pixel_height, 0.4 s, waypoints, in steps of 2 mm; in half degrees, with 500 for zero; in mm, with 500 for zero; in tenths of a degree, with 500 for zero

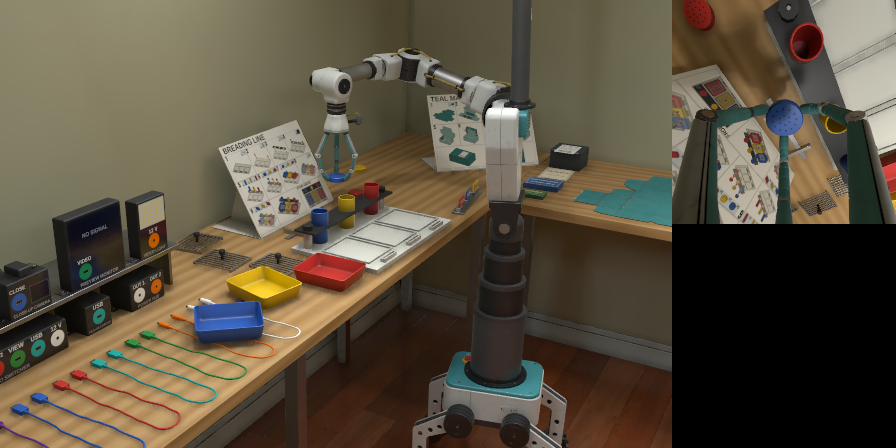R 3 794 2520, 0 100 0, -1 0 -100, 52, tips 0 -32 198, 28 17 199, -27 16 199. Base. Camera 1794, 0 35 93, 100 0 0

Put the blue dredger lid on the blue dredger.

R324191500499508500485t500514497i478486493m522489494 B500500500
